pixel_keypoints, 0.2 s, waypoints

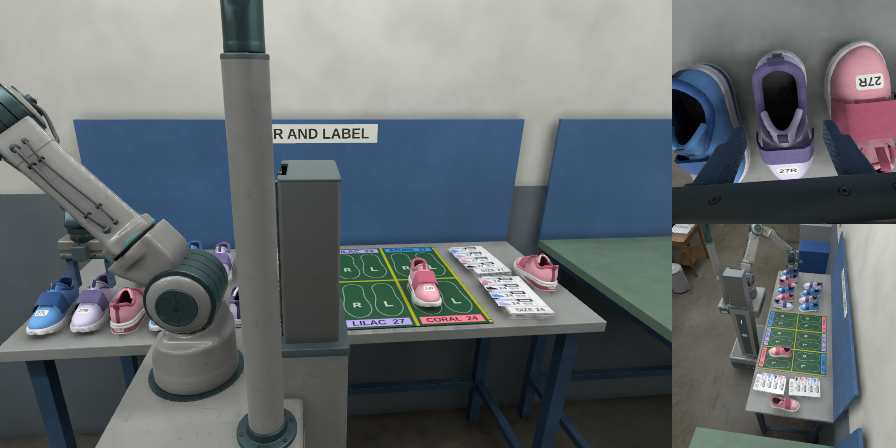R -598 144 1047, -2 94 34, 100 0 5, 72. Base. Camera 585, 1 -94 -34

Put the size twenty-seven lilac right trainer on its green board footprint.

R255549519252614519276613517 B500500500
